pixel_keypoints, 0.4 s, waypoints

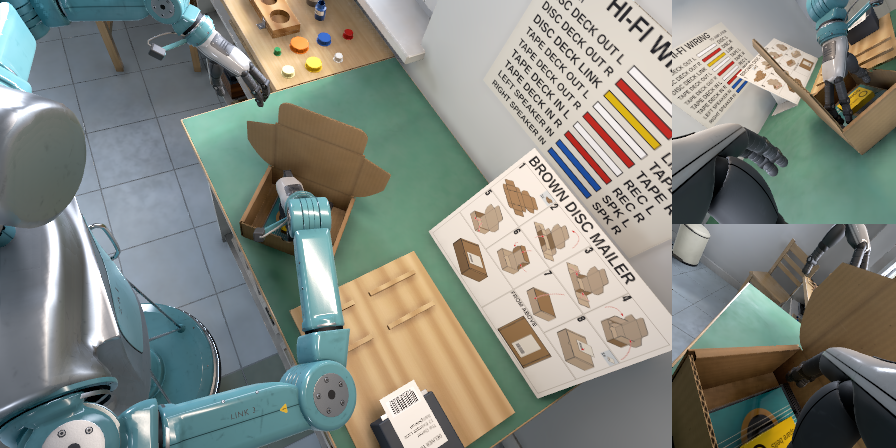R -109 -29 925, -14 39 91, -19 -91 36, 96, tips 15 -20 119, 21 110 122, 4 114 121. L -209 -282 921, 2 48 88, -96 -24 16, 80, tips 15 1 125, 21 -94 126, 4 -94 126. Base. Camera 1660, 14 -43 -89

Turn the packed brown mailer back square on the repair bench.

R450440504453514504442444503t498493496i500513492m500507495 L391238500t500500500i500500500m500500500 B500500500
